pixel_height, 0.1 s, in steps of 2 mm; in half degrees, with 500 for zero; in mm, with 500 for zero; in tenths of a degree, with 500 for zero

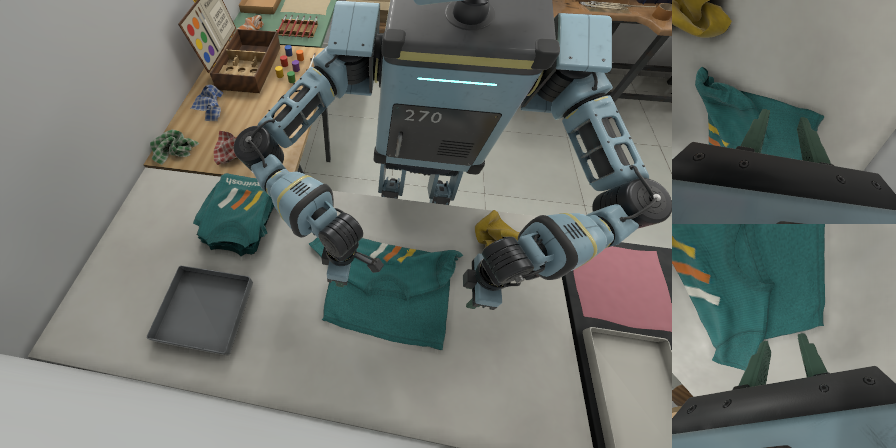R -12 795 326, -1 100 -1, -20 -1 -98, 38. L 310 797 267, -1 100 0, -19 0 -98, 40. Base. Camera 1741, -3 86 52, 100 3 0

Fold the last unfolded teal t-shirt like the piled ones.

R341274473 L471294472 B505470499
